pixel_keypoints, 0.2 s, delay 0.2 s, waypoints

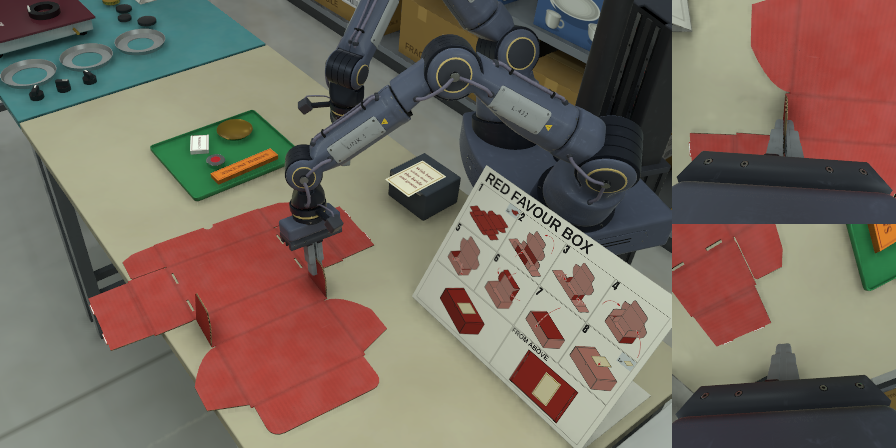R 20 -142 1572, -1 74 67, -20 -66 73, 0. L -41 85 1412, 8 84 54, -86 33 -38, 2. Base. Camera 1052, 1 -75 -67

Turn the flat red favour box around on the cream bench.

R509333500510407498507396501 L471500485472579486479575483 B500500500
